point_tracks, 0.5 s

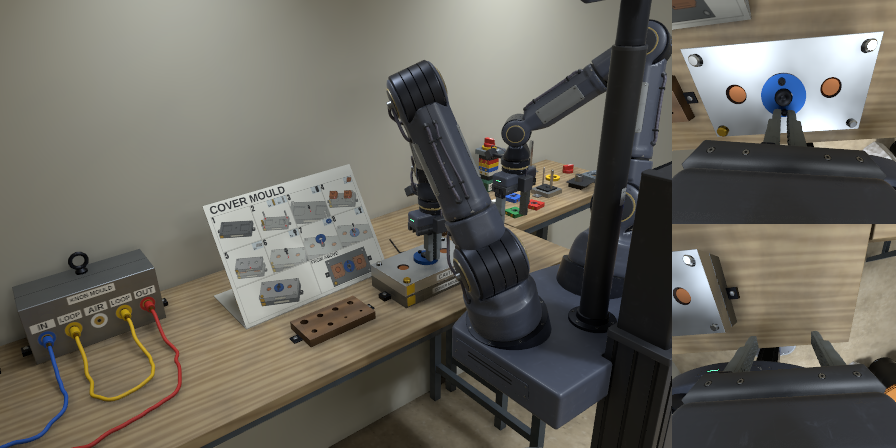R 455 -24 1432, 7 91 41, 83 -28 48, 77. L 238 76 1365, 7 91 41, 91 -22 34, 8. Base. Camera 732, -7 -91 -41
0: (513.8, 169.6, 1.383)
1: (498.1, 218.8, 1.409)
2: (523.6, 208.6, 1.456)
10: (431.7, 208.8, 1.316)
11: (436.6, 252.3, 1.370)
12: (426.7, 255.1, 1.360)
base: (0.000, 0.000, 0.000)

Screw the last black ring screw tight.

0: (513.8, 169.6, 1.384)
1: (498.1, 218.8, 1.410)
2: (523.6, 208.6, 1.456)
10: (431.8, 209.0, 1.317)
11: (438.8, 251.9, 1.372)
12: (424.7, 255.8, 1.359)
